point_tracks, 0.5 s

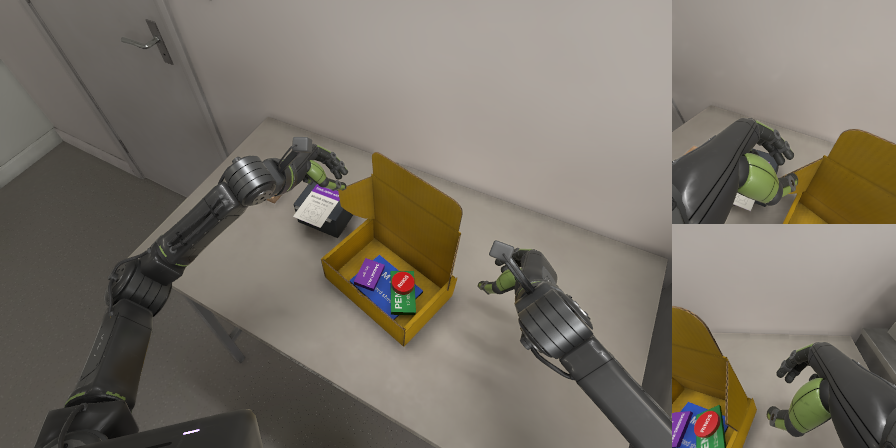R 274 88 743, -31 19 93, 74 -56 36, 40, tips 15 19 124, 24 74 126, 6 74 126, -10 40 66, -21 39 59. L 7 -90 863, 73 36 58, 7 80 -59, 18, tips 15 -31 124, 24 -63 125, 6 -64 125, -10 -40 66, -22 -39 60. Base. Camera 874, -9 -59 -80
0: (547.6, 267.2, 0.631)
1: (483.3, 284.6, 0.732)
2: (504.7, 263.5, 0.754)
3: (0.015, 0.019, 0.124)
4: (0.024, 0.074, 0.126)
5: (0.006, 0.074, 0.126)
6: (-0.010, 0.040, 0.066)
7: (-0.021, 0.039, 0.059)
10: (291.3, 150.4, 0.793)
11: (339.4, 184.9, 0.852)
12: (338.0, 170.9, 0.874)
13: (0.015, -0.031, 0.124)
14: (0.024, -0.063, 0.125)
15: (0.006, -0.064, 0.125)
16: (-0.010, -0.040, 0.066)
17: (-0.022, -0.039, 0.060)
base: (0.000, 0.000, 0.000)

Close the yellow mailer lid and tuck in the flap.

0: (536.6, 253.4, 0.648)
1: (474.3, 274.5, 0.746)
2: (493.2, 252.8, 0.770)
5: (0.006, 0.075, 0.126)
7: (-0.022, 0.040, 0.059)
10: (307.3, 158.5, 0.816)
11: (352.8, 189.2, 0.878)
12: (351.7, 180.1, 0.893)
13: (0.015, -0.036, 0.124)
14: (0.024, -0.054, 0.125)
15: (0.006, -0.057, 0.125)
16: (-0.011, -0.040, 0.066)
17: (-0.022, -0.038, 0.060)
